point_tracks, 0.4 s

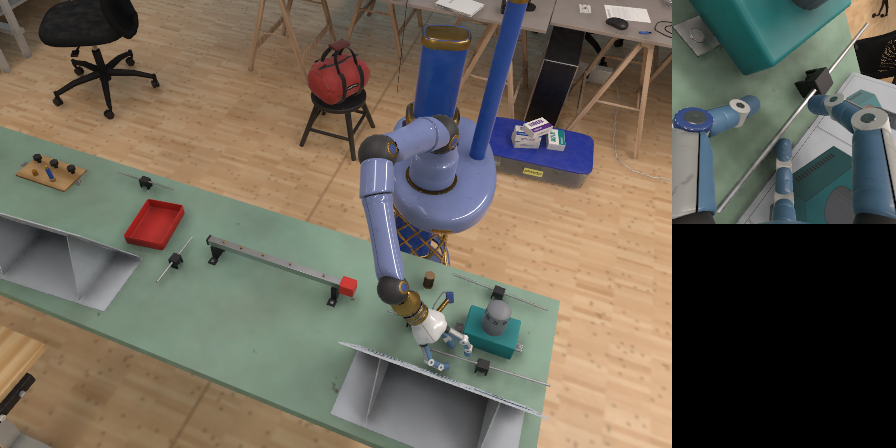R 292 320 1356, 64 68 36, 2 46 -89, 54, tips 0 -35 147, 30 17 147, -30 17 147. Base. Camera 1249, 1 -67 -74
0: (425.0, 322.6, 1.313)
1: (450.0, 342.6, 1.389)
2: (456.3, 362.4, 1.324)
3: (0.000, -0.035, 0.147)
4: (0.030, 0.017, 0.147)
5: (-0.030, 0.017, 0.147)
base: (0.000, 0.000, 0.000)

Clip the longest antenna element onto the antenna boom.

0: (430.7, 326.1, 1.298)
1: (455.0, 344.2, 1.378)
2: (463.8, 364.2, 1.313)
4: (0.031, 0.017, 0.147)
5: (-0.031, 0.017, 0.147)
